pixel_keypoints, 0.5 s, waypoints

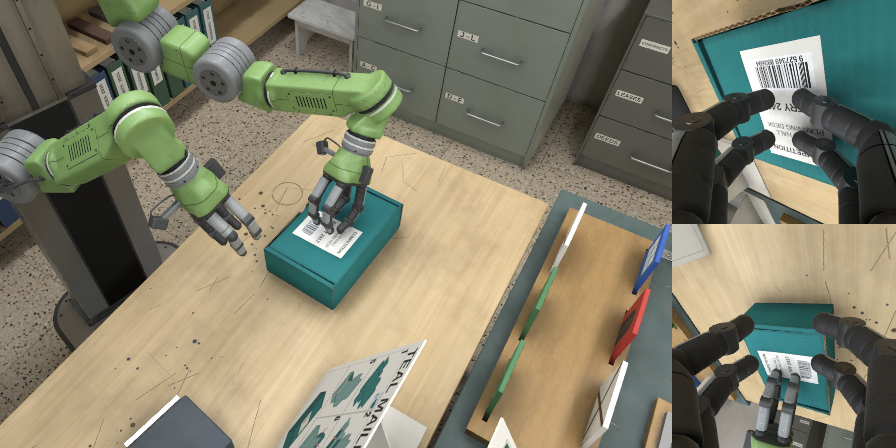R -167 20 957, 44 64 63, -65 -26 71, 43, tips 18 -30 146, 18 30 147, -18 30 146, -18 -30 147. L -12 -3 1088, -32 88 35, 66 -5 75, 12, tips 20 13 145, 18 -15 146, -18 -15 147, -18 15 147. Base. Camera 934, 1 -64 -77

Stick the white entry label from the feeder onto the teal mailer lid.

R361447501413526499392510502t500500500i500499499m500500500r500500500 L545438478529523484514526474t500515504i500500500m500500500r500501500 B500500500
